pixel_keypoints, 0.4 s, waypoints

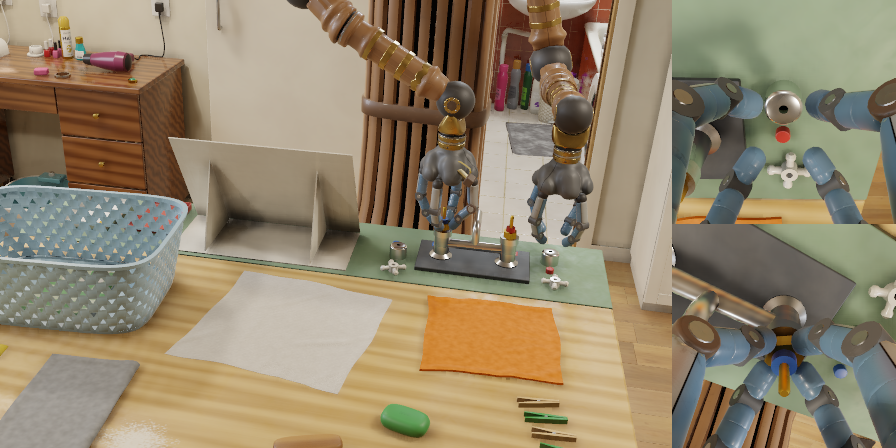R 245 -9 1834, -3 90 44, -87 -24 44, 25, tips 0 -22 178, 21 1 179, 0 22 178, -21 -1 178. L 498 20 1842, -3 90 44, 83 -23 51, 53, tips 0 37 178, 36 0 178, 0 -36 179, -37 0 179. Base. Camera 899, 2 -90 -44

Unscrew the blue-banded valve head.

R611420499617497498596488501t500497500i504500500m500502500r497500500 L723440500727506501703518499t500501500i500500500m500499500r500500500 B500500500
